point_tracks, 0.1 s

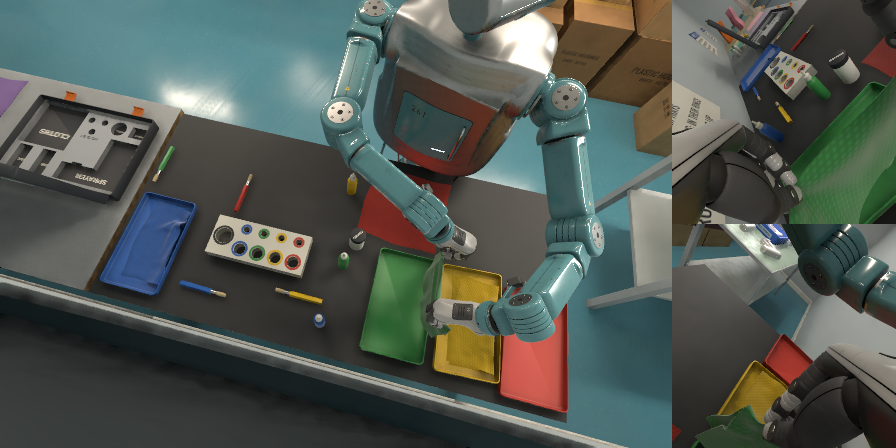R 285 70 871, 1 41 91, 96 26 -13, 0, tips 15 36 124, 21 46 124, 5 46 125. L 242 224 808, -1 48 87, 97 22 -11, 0, tips 18 -47 122, 21 -61 123, 4 -46 125. Base. Camera 1003, 2 -38 -92
0: (464.3, 232.6, 0.762)
1: (444.5, 249.9, 0.872)
2: (452.5, 252.1, 0.870)
3: (0.015, 0.036, 0.124)
4: (0.021, 0.046, 0.124)
5: (0.005, 0.046, 0.125)
10: (455.6, 304.7, 0.703)
11: (443.5, 320.2, 0.807)
12: (434.9, 318.0, 0.809)
13: (0.018, -0.047, 0.122)
14: (0.021, -0.061, 0.123)
15: (0.004, -0.046, 0.125)
base: (0.000, 0.000, 0.000)

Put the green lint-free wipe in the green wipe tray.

0: (467.6, 240.0, 0.758)
1: (447.6, 256.9, 0.869)
2: (455.6, 259.2, 0.866)
3: (0.017, 0.054, 0.118)
4: (0.020, 0.035, 0.119)
5: (0.005, 0.041, 0.122)
10: (459.5, 311.7, 0.700)
11: (447.1, 327.7, 0.802)
12: (438.4, 325.6, 0.804)
13: (0.017, -0.057, 0.117)
14: (0.021, -0.056, 0.122)
15: (0.004, -0.040, 0.122)
